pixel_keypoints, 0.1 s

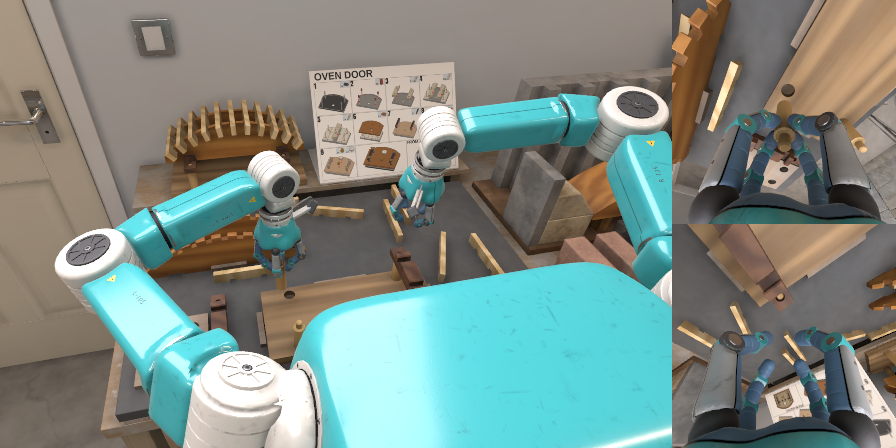R 154 -22 898, -8 59 81, -41 -76 51, 37, tips 0 -25 123, 25 0 123, 0 25 123, -25 0 123. L -112 84 876, -3 76 65, 100 3 2, 15, tips 0 15 122, 14 0 122, 0 -14 122, -14 0 122. Base. Camera 1551, 3 -77 -64

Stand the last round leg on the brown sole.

R587419516582493515563462514t500500500i500500500m500500500r500500500 L449496513456565512447564512t500473480i462500465m500538465r538500465 B500500500
